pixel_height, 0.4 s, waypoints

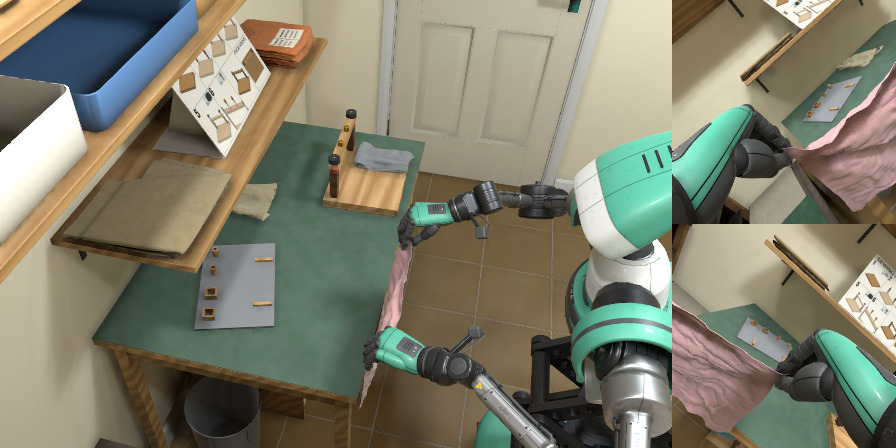R 175 1070 1098, -41 91 0, -91 -41 1, 0, tips 13 44 124, 21 52 126, 4 48 126, -13 47 121, -28 49 110. L 90 1069 776, -41 87 28, 71 50 -51, 0, tips 12 -44 124, 20 -51 126, 3 -49 125, -12 -47 122, -27 -49 109. Base. Camera 1286, 0 67 74, 100 0 0

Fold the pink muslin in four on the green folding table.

R392242216t504519492i499487495m500494497r500501500l500500500 L360351218500500501500t505481492i499514494m501505497l500500500 B500500500
